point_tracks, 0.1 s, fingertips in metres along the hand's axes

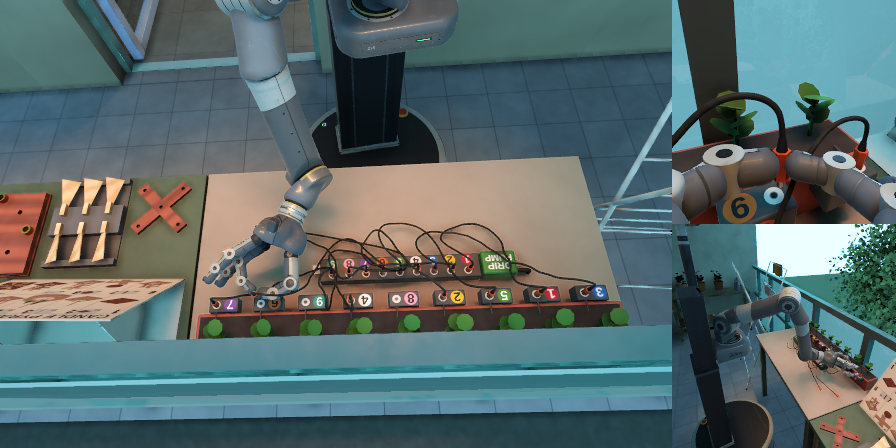R -170 146 910, -40 90 -18, -91 -36 22, 3, tips 0 -16 158, 30 93 177, 0 11 160, -30 92 177. Base. Camera 1009, -7 -41 -91
0: (278.0, 240.9, 0.932)
1: (258.5, 295.2, 0.908)
2: (248.8, 290.8, 0.913)
3 thumb: (0.000, -0.016, 0.158)
4 index: (0.030, 0.093, 0.177)
5 middle: (0.000, 0.011, 0.160)
6 ring: (-0.030, 0.092, 0.177)
base: (0.000, 0.000, 0.000)

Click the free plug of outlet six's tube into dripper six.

0: (278.5, 244.1, 0.934)
1: (258.2, 298.0, 0.909)
2: (249.9, 294.2, 0.913)
3 thumb: (0.000, -0.007, 0.153)
5 middle: (0.000, -0.003, 0.153)
6 ring: (-0.030, 0.094, 0.176)
